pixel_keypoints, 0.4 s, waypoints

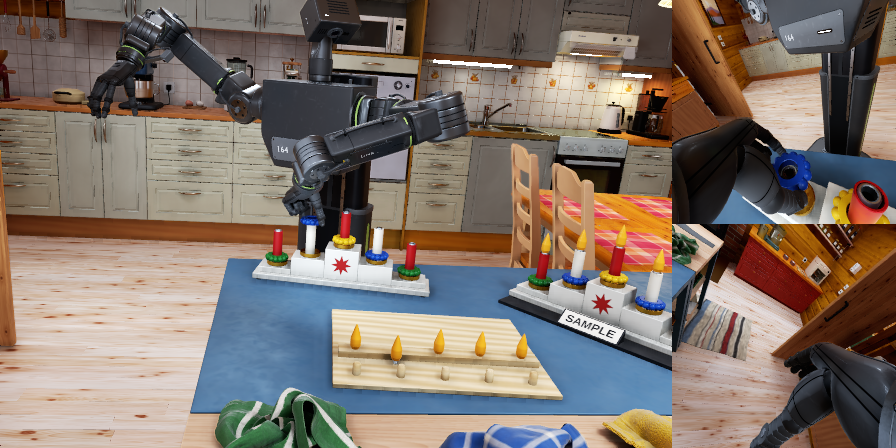R -490 -252 1335, -7 96 27, -42 22 -88, 81, tips 13 -10 103, 18 89 104, 3 90 105, -11 90 102, -24 88 86. L -53 -13 1310, 26 82 52, 67 23 -70, 31, tips 13 -9 104, 12 -69 105, 5 -37 53, -9 -35 47, -18 -35 43. Base. Camera 480, 7 -96 -26

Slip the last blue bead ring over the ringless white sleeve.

R282251500 L459433504480505508470500500t500491499i501509499r500500500l500500500 B500500500
